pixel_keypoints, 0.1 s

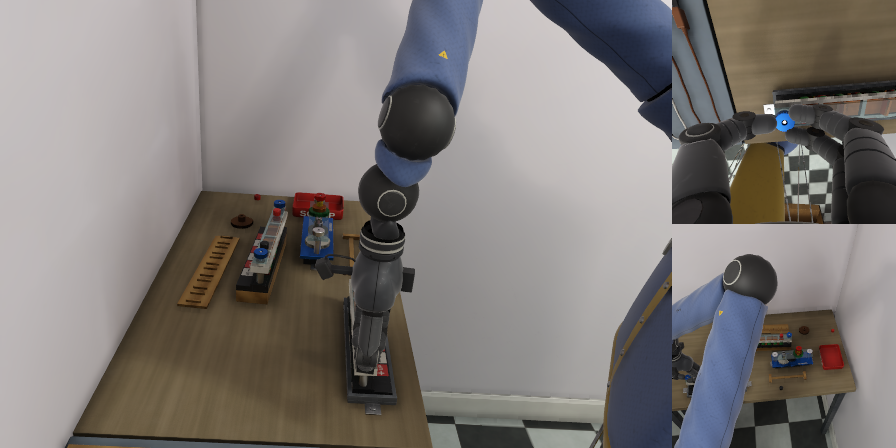R 46 193 809, -8 89 45, 13 -44 89, 11, tips 0 -20 158, 15 15 160, -15 12 160. Base. Camera 611, 8 -89 -45

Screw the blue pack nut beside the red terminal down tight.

R538591500526697507532686493t500508497i500493497m500494497
